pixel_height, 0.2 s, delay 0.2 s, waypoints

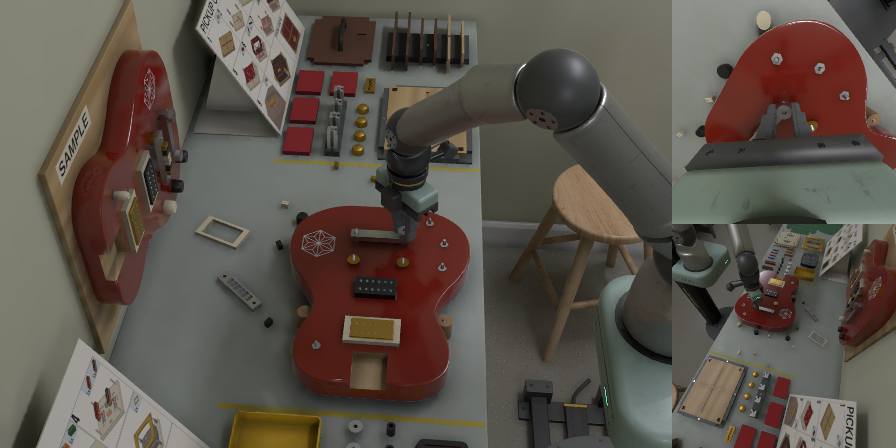R 100 1121 1111, 0 100 0, 62 0 -78, 20. Base. Camera 1207, -1 70 71, 100 2 0

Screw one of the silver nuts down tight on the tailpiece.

R403229087500603500480 B500500500
